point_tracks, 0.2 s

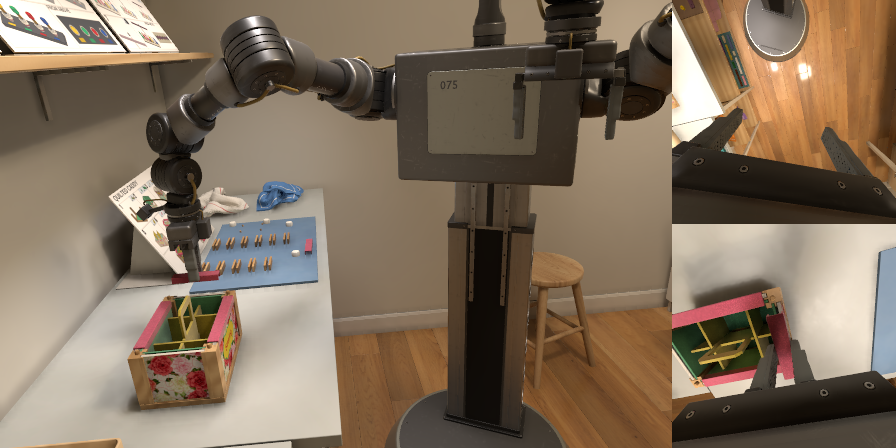R -291 100 990, 7 94 35, -5 -34 94, 20. L 333 -137 703, 7 94 34, 91 8 -41, 110. Base. Camera 576, -8 -94 -34
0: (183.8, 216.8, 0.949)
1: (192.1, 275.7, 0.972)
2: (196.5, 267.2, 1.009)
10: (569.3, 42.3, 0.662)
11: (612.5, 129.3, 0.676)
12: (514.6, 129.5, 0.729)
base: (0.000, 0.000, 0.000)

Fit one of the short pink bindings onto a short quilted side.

0: (186.3, 229.3, 0.958)
1: (195.4, 285.0, 0.990)
2: (197.6, 280.6, 1.009)
10: (569.1, 42.3, 0.662)
11: (612.3, 129.3, 0.676)
12: (514.4, 129.6, 0.729)
